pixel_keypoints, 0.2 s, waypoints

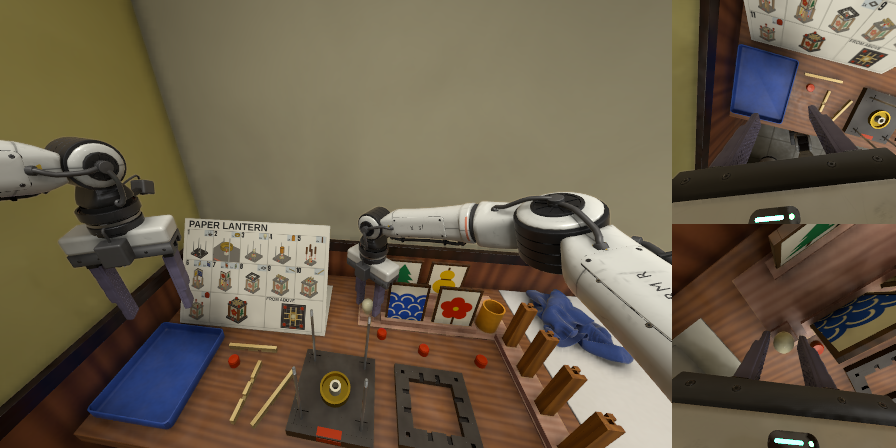R 88 222 666, 0 87 50, 67 37 -64, 46. L -320 146 440, 0 87 50, 96 -14 23, 80. Base. Camera 1373, 0 -87 -50

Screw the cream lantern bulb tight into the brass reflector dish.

R534569499523610495539628503 B500500500
